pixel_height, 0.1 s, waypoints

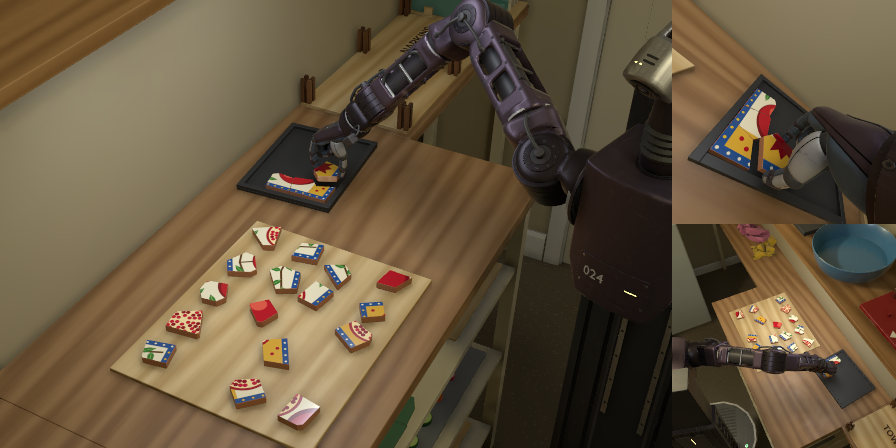R -11 1090 1624, 0 100 0, -85 0 52, 30, tips 13 9 105, 12 65 105, 5 38 53, -9 36 47, -18 35 43. Base. Camera 1138, 0 60 80, 100 -1 0

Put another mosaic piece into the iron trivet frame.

R326169042500499500486t501513499i501488499m500500500r500500500l501499501 B500500500
